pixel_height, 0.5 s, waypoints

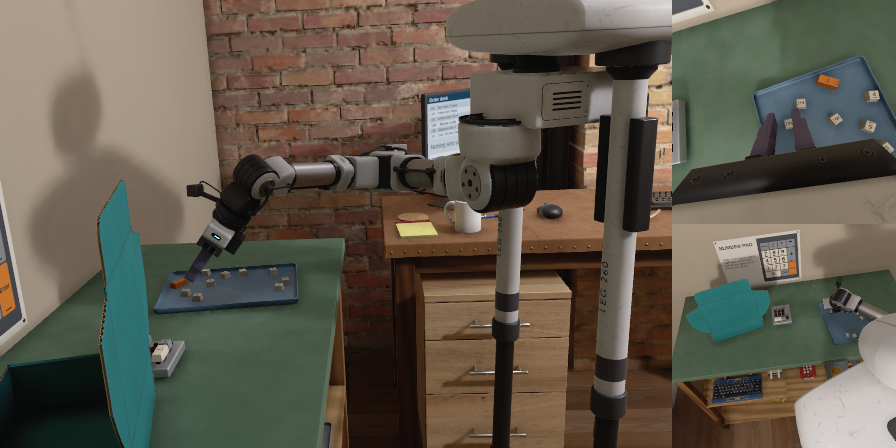R -291 412 1182, -60 80 3, 5 -1 100, 22. Base. Camera 475, -1 27 96, 100 5 0

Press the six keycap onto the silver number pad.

R195281040500503501500 B500500500
